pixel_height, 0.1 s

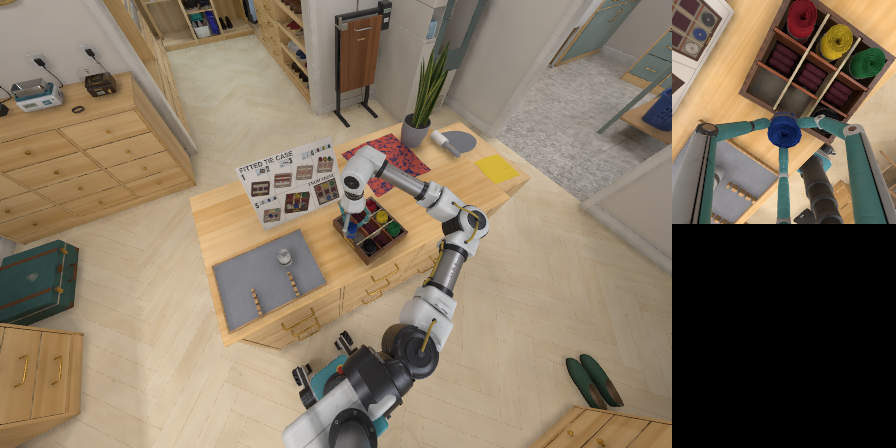R 55 780 463, -1 100 0, 60 0 -80, 45, tips 0 -31 198, 26 13 199, -24 13 199. Camera 922, 0 85 52, 100 0 0

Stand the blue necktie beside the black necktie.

R358224130500500499485t500510498i490492497m510492497
